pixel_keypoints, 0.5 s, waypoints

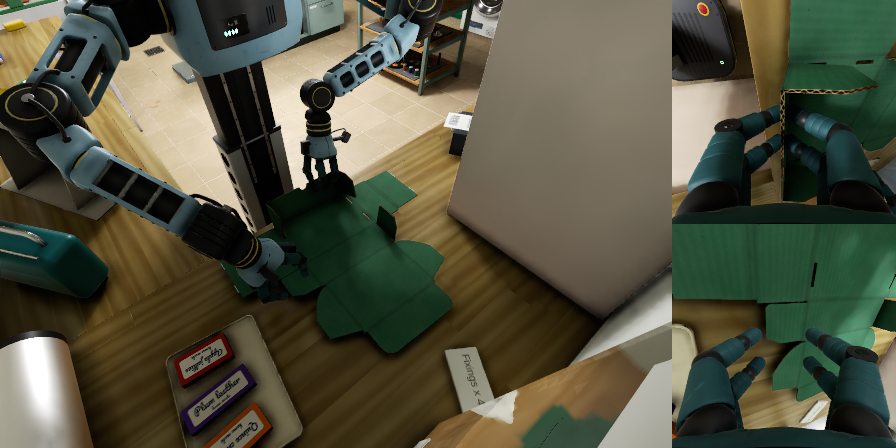R -97 109 686, 39 44 81, 68 -73 7, 45, tips 19 -30 131, 19 30 131, -19 30 131, -19 -30 131. L -38 -100 884, 2 87 49, 56 40 -72, 0, tips 19 7 128, 19 -5 128, -19 -6 128, -19 7 128. Base. Camera 656, -6 -65 -76

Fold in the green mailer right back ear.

R428562563448609554471572554t500500500i500500500m500500500r500501500 L484368498488440495483436495t500479488i500534468m500533472r500466473 B500500500
